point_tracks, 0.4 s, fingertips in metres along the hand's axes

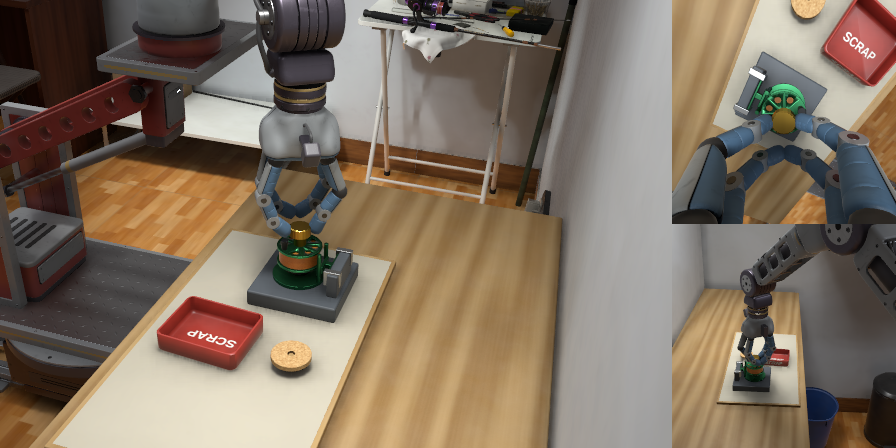R -48 -9 908, -4 86 51, -97 8 -22, 21, tips 18 -18 146, 18 18 146, -18 6 142, -18 -6 142. Base. Camera 561, 4 -86 -51
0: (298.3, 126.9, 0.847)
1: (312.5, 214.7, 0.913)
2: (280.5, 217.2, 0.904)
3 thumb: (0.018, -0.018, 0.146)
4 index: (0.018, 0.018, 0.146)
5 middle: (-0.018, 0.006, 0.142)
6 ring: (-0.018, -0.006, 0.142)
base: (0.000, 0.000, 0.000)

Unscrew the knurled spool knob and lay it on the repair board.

0: (287.9, 130.1, 0.837)
1: (290.8, 215.2, 0.909)
2: (282.3, 224.7, 0.888)
3 thumb: (0.018, -0.004, 0.140)
4 index: (0.018, -0.001, 0.138)
5 middle: (-0.018, -0.002, 0.139)
6 ring: (-0.018, 0.002, 0.139)
